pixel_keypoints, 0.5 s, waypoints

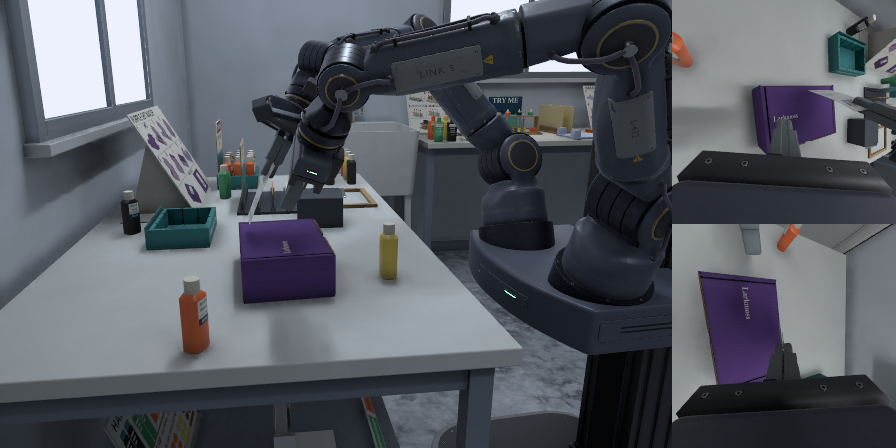R -119 -96 951, -42 90 -10, -85 -43 -29, 0. L -72 -36 819, -38 67 64, 1 -69 73, 0. Base. Camera 353, 0 -96 -27

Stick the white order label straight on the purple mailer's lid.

R461331502437421502429416503 L480374500453457500452470500 B500500500
